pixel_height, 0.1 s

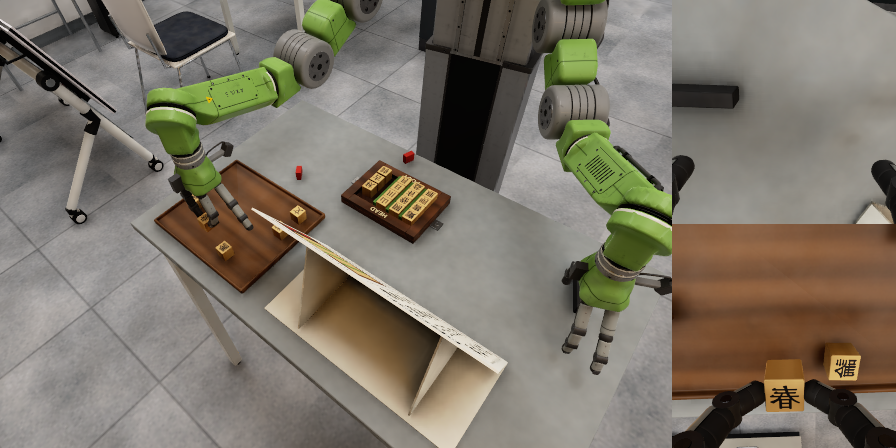R -310 697 622, -1 100 -1, 75 0 -67, 126, tips 18 -100 131, 18 104 128, -18 19 148, -18 -19 148. L 374 719 370, 0 100 1, -30 0 -95, 126, tips 18 99 131, 18 -103 128, -18 -68 146, -18 68 146. Base. Camera 782, -5 77 64, 100 6 0

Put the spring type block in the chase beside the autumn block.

R226206084501462499500t500500500i500500500m500492498r500508498 L578313062t500500500i500500500m500500500r500499500 B500500500
